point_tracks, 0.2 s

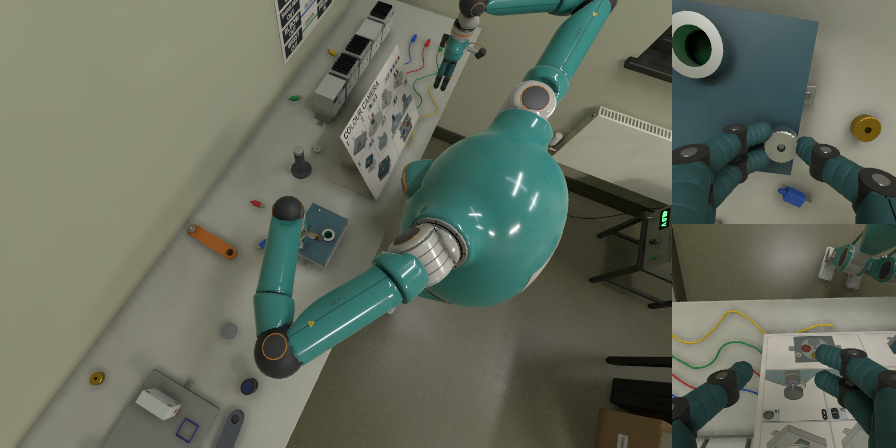R 343 -465 990, -1 40 92, -42 83 -36, 49, tips 0 -34 145, 12 33 147, -12 32 147. L -112 60 930, -1 38 92, -38 85 -36, 18, tips 0 17 145, 12 -17 146, -12 -17 146. Base. Camera 969, 2 -39 -92
0: (456.4, 42.6, 0.880)
1: (445.6, 70.4, 1.003)
2: (439.2, 84.7, 0.978)
3: (0.000, -0.034, 0.145)
4: (0.012, 0.033, 0.147)
5: (-0.012, 0.032, 0.147)
10: (293.0, 228.5, 0.819)
11: (294.9, 248.7, 0.923)
12: (300.2, 237.7, 0.936)
13: (0.000, 0.017, 0.145)
14: (0.012, -0.017, 0.146)
15: (-0.012, -0.017, 0.146)
base: (0.000, 0.000, 0.000)

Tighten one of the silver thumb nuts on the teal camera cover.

0: (456.3, 42.7, 0.880)
1: (445.5, 70.5, 1.003)
2: (439.1, 84.9, 0.978)
4: (0.012, 0.033, 0.146)
5: (-0.012, 0.033, 0.147)
10: (292.6, 228.4, 0.819)
11: (294.7, 245.9, 0.926)
12: (299.8, 240.3, 0.933)
13: (0.000, -0.002, 0.136)
14: (0.012, -0.002, 0.140)
15: (-0.012, -0.002, 0.140)
